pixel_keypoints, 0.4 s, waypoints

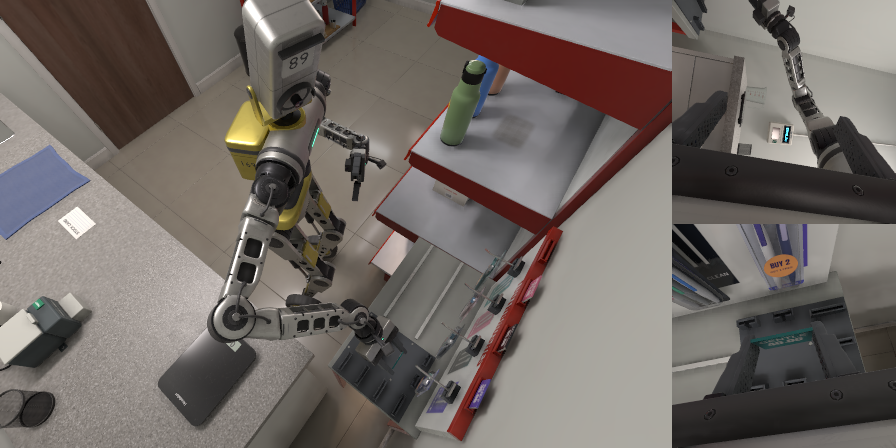R 162 368 874, 57 71 41, -60 70 -38, 54. L 64 -127 1065, -14 79 -60, -4 -61 -79, 110. Base. Camera 1843, -5 -51 -86

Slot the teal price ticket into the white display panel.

R560594437590623440577655442 L522405500 B500500500
